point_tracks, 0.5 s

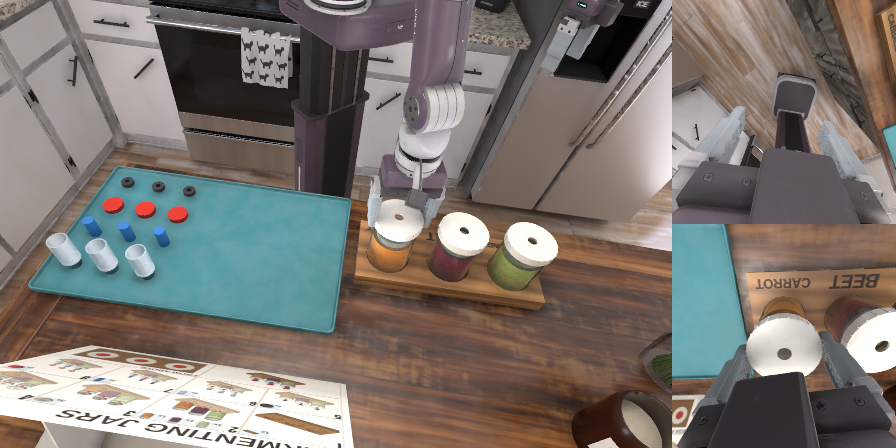R 111 -11 675, -8 65 75, 100 2 8, 86. L 466 -342 782, -8 64 76, -77 45 -45, 94. Base. Camera 641, 8 -64 -76
0: (414.0, 164.3, 0.585)
1: (368.4, 215.7, 0.671)
2: (427.3, 217.3, 0.680)
10: (597.8, -8.6, 0.691)
11: (548.0, 63.3, 0.757)
12: (576.0, 49.4, 0.808)
base: (0.000, 0.000, 0.000)

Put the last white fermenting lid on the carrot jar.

0: (412.9, 166.9, 0.589)
1: (370.3, 217.8, 0.676)
2: (423.9, 219.2, 0.684)
10: (597.6, -8.7, 0.691)
11: (547.9, 63.2, 0.757)
12: (575.9, 49.3, 0.808)
